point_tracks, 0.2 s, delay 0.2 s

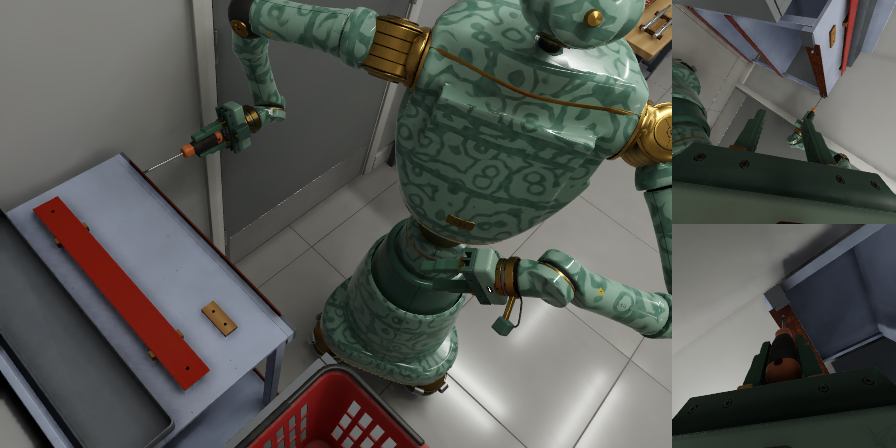R -314 -182 1215, -71 51 -49, 8 75 66, 33. L 177 94 953, -82 4 57, -47 -60 -65, 50. Base. Camera 1838, 14 -57 -81
0: (240.6, 122.3, 1.273)
1: (196.0, 134.1, 1.197)
2: (201.7, 153.4, 1.232)
10: (499.1, 276.3, 0.885)
11: (425.7, 264.5, 0.930)
12: (439.4, 285.4, 0.975)
base: (0.000, 0.000, 0.000)

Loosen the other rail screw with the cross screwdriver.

0: (238.4, 123.5, 1.269)
1: (195.4, 141.4, 1.204)
2: (197.6, 148.7, 1.217)
10: (499.3, 276.4, 0.885)
11: (425.9, 264.5, 0.930)
12: (439.6, 285.4, 0.975)
